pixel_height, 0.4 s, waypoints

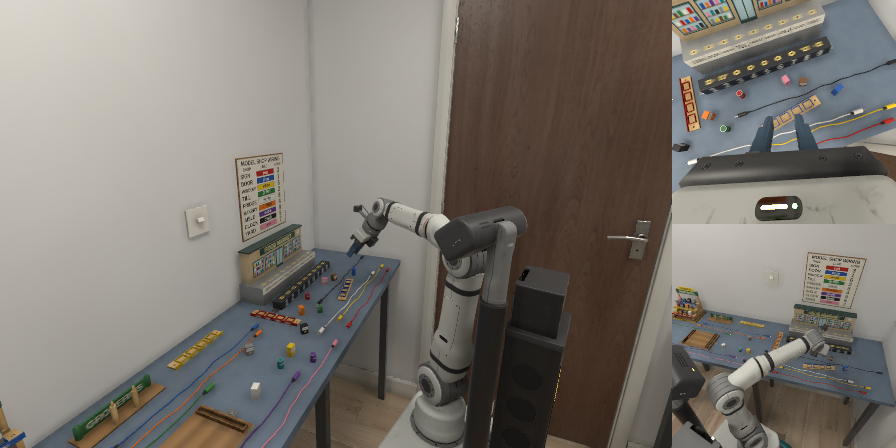R 60 446 1194, -46 82 35, 61 1 79, 30. Base. Camera 622, 0 27 96, 100 1 0

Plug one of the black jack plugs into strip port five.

R345259150460531490496 B500500500
